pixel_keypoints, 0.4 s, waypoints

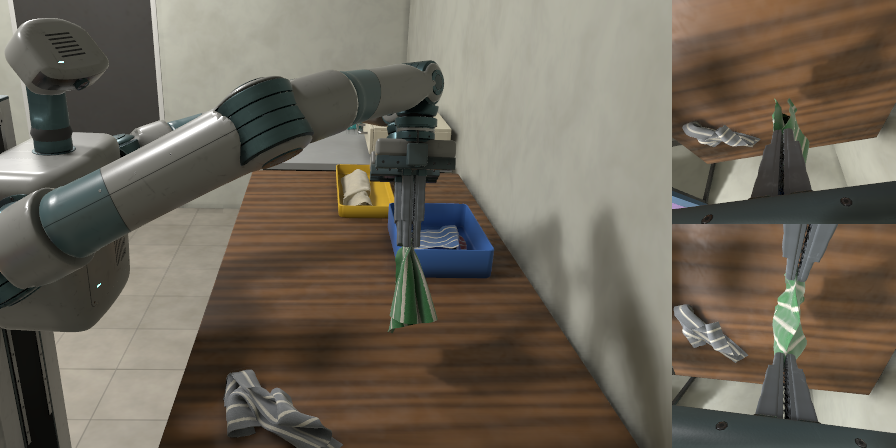R 126 27 1063, -3 100 5, 100 3 -1, 3. L 127 28 1181, -3 97 -25, 100 3 -1, 2. Base. Camera 676, 2 -93 -37

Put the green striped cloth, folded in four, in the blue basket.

R573418506566523482577523482 L564456501570542481561542481 B500500500
